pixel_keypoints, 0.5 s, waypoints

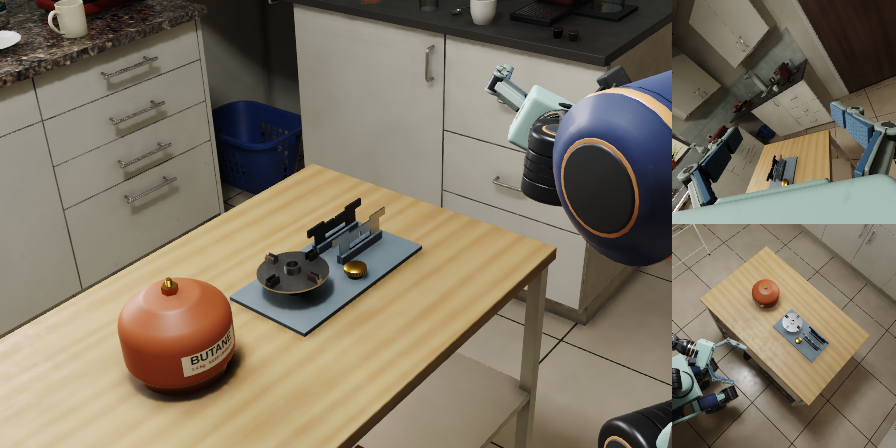R 282 -155 1097, 23 -35 91, 88 47 -4, 138. Base. Camera 894, -4 -86 -51

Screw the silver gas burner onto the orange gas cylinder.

R718351502662274502773359501 B613527506
